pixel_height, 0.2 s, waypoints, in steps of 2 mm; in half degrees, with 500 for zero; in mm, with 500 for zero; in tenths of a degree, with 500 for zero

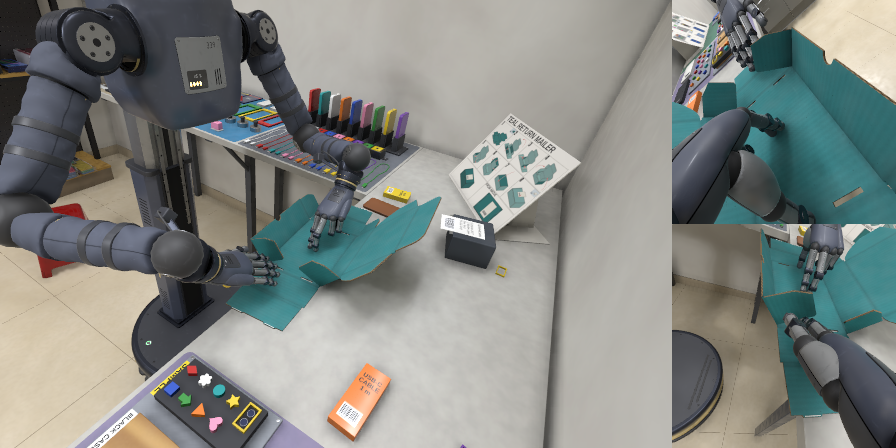R -167 541 530, -20 95 22, 76 1 65, 30, tips 55 104 74, 27 144 96, 5 153 102, -18 145 97, -40 122 85. L 33 549 752, 0 100 -3, 47 3 88, 96, tips 16 10 123, 24 -106 124, 7 -106 126, -10 -40 66, -21 -39 60. Base. Camera 1414, 7 56 83, 99 -12 0

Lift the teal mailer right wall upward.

R211289433495514490501t500500500i499500500m500500500r500500500l500500500 L324236428503500500491t500497501i500500500m501511502r500500499l500500500 B500500500
